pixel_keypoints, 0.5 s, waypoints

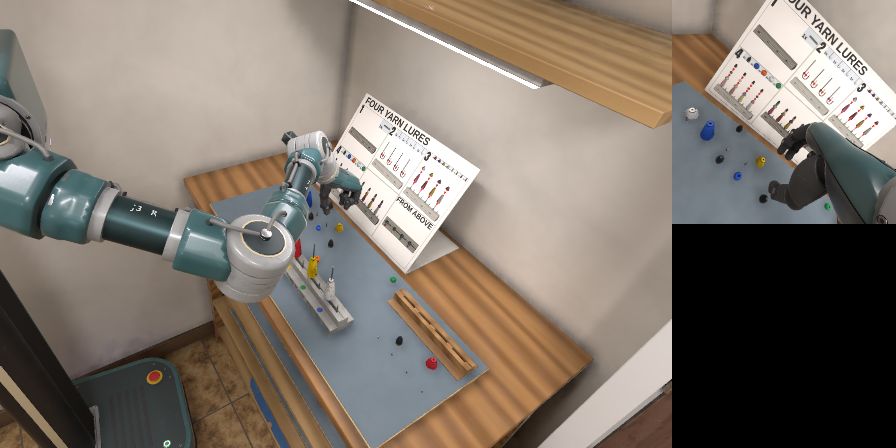R 0 -43 1023, -10 75 65, 78 -35 52, 39, tips 15 20 124, 24 74 125, 6 74 125, -10 40 66, -21 39 60. Camera 750, 10 -75 -66

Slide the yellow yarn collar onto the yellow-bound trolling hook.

R509434560495497555514483557t500500500m500500500l500500500
